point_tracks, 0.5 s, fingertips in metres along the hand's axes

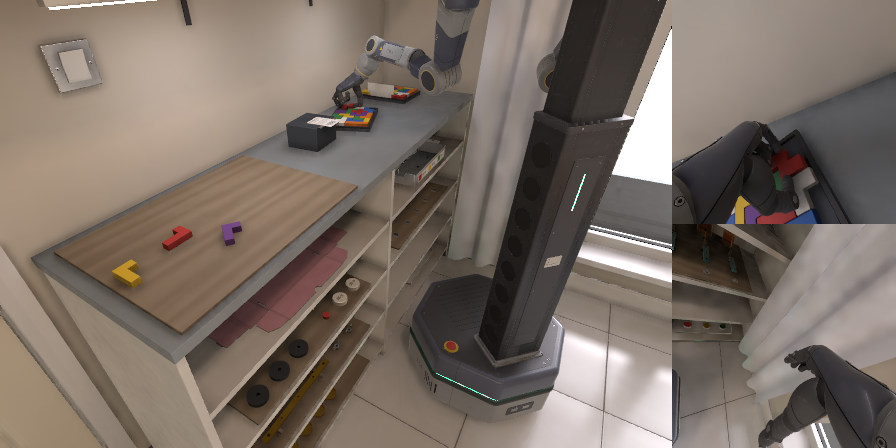R 808 -132 1395, 4 83 55, -23 -53 81, 96, tips 15 -12 123, 21 106 124, 4 106 125, -13 107 122, -28 104 102. L 46 -433 1412, 6 82 56, 97 8 -23, 21, tips 16 -22 107, 17 -71 108, 6 -45 62, -10 -43 56, -22 -42 51. Base. Camera 1327, -4 -83 -56
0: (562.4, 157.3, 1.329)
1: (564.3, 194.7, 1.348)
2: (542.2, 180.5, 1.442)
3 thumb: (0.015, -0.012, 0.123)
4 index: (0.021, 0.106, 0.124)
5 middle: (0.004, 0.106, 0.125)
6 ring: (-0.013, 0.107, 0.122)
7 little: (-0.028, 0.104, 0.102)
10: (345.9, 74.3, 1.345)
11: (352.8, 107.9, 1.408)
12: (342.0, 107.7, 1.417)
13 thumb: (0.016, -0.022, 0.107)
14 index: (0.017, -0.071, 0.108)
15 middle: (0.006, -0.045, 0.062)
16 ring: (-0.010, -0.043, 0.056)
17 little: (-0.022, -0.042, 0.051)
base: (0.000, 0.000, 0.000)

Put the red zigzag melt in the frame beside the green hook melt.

0: (562.4, 157.3, 1.328)
1: (564.2, 194.7, 1.348)
2: (542.1, 180.4, 1.442)
10: (345.8, 74.3, 1.344)
11: (353.3, 107.8, 1.407)
12: (341.5, 107.7, 1.417)
13 thumb: (0.016, -0.019, 0.107)
14 index: (0.017, -0.075, 0.108)
16 ring: (-0.011, -0.043, 0.055)
